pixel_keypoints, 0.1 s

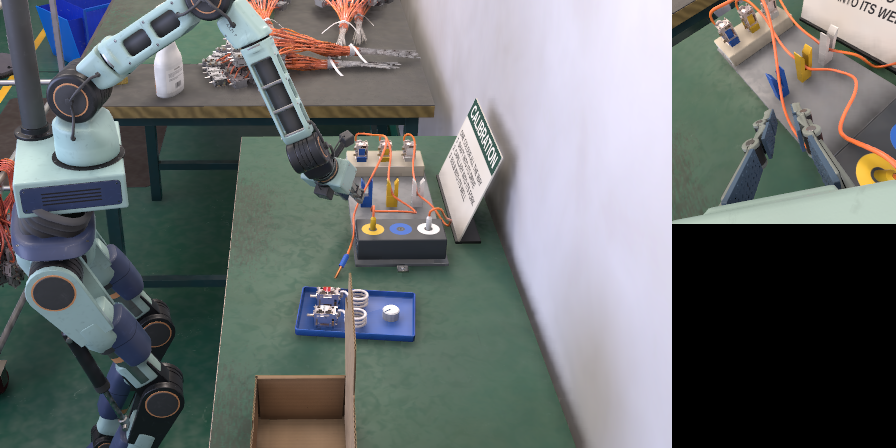R 34 -66 2093, 32 26 91, 90 22 -38, 24. Base. Camera 1887, 2 -86 -51

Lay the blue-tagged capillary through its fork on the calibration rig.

R497430500505451500523457500 B500500500
